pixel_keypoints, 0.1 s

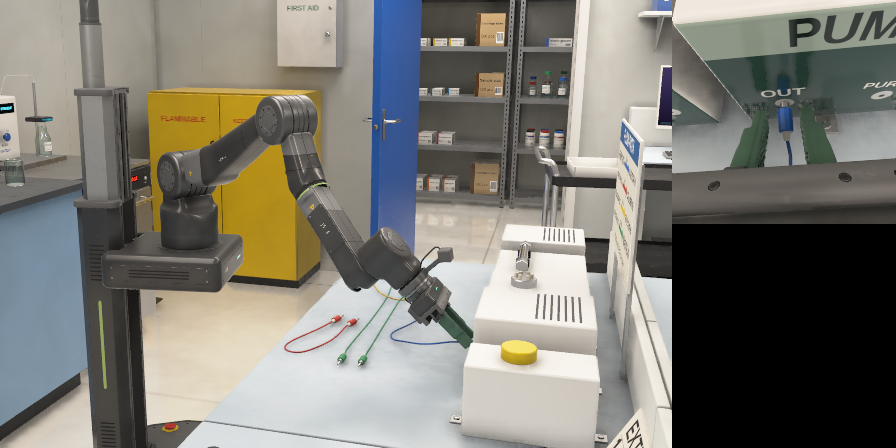R 247 215 1473, 69 72 -3, -27 22 -94, 28. Base. Camera 598, 1 -97 -22

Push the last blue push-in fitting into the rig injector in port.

R575576504619637507617650507 B500500500
